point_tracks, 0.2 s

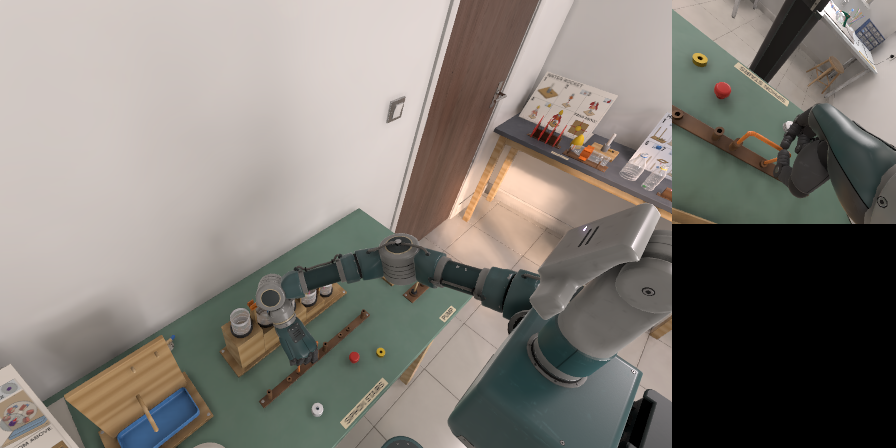R -88 353 943, -8 72 69, 70 54 -47, 0, tips 17 37 106, 19 53 108, 7 43 66, -10 40 59, -21 40 53. Base. Camera 1005, 8 -72 -69
0: (302.9, 332.2, 0.860)
1: (299.6, 351.9, 0.948)
2: (304.4, 357.3, 0.938)
3: (0.017, 0.037, 0.106)
4: (0.019, 0.053, 0.108)
5: (0.007, 0.043, 0.066)
6: (-0.010, 0.040, 0.059)
7: (-0.021, 0.040, 0.053)
base: (0.000, 0.000, 0.000)

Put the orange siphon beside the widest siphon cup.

0: (301.9, 325.8, 0.841)
1: (298.8, 346.3, 0.930)
2: (303.5, 352.1, 0.919)
3: (0.018, 0.042, 0.103)
4: (0.020, 0.047, 0.104)
5: (0.007, 0.043, 0.064)
6: (-0.010, 0.040, 0.058)
7: (-0.021, 0.041, 0.052)
